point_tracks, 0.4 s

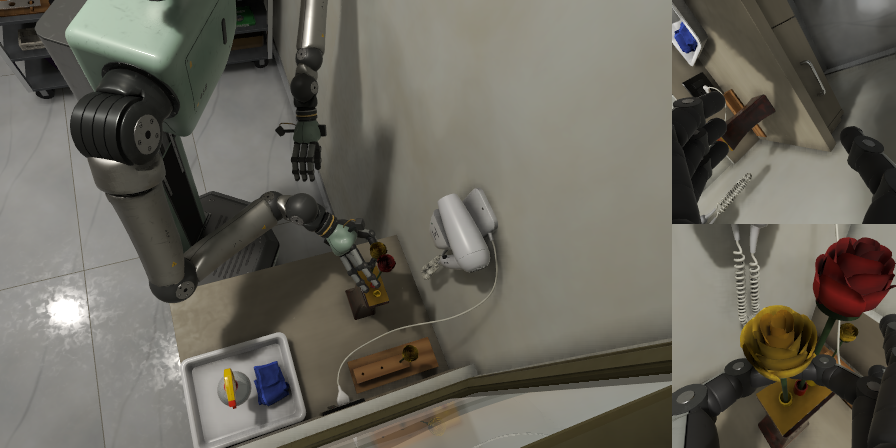R 105 88 1110, 80 53 30, -28 76 -59, 0, tips 0 -10 129, 23 81 144, 0 7 130, -23 80 145. L -73 -159 1294, 6 92 39, 30 -39 87, 94, tips 0 57 145, 23 -55 147, 0 -55 147, -23 -55 146. Base. Camera 2064, 14 -40 -91
0: (338.8, 233.2, 1.074)
1: (377.3, 254.8, 1.116)
2: (375.5, 261.2, 1.104)
3: (0.000, -0.010, 0.129)
4: (0.023, 0.081, 0.144)
5: (0.000, 0.007, 0.130)
6: (-0.023, 0.080, 0.145)
10: (306.8, 128.0, 1.248)
11: (316.8, 163.7, 1.344)
12: (303.3, 174.5, 1.244)
13: (0.000, 0.057, 0.145)
14: (0.023, -0.055, 0.147)
15: (0.000, -0.055, 0.147)
16: (-0.023, -0.055, 0.146)
base: (0.000, 0.000, 0.000)

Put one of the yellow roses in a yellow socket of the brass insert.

0: (338.0, 235.8, 1.085)
1: (376.2, 257.1, 1.126)
2: (374.5, 263.5, 1.114)
3: (0.000, -0.005, 0.126)
5: (0.000, -0.002, 0.126)
6: (-0.023, 0.081, 0.144)
10: (306.9, 128.0, 1.248)
11: (316.9, 163.7, 1.345)
12: (303.2, 174.6, 1.244)
15: (0.000, -0.056, 0.147)
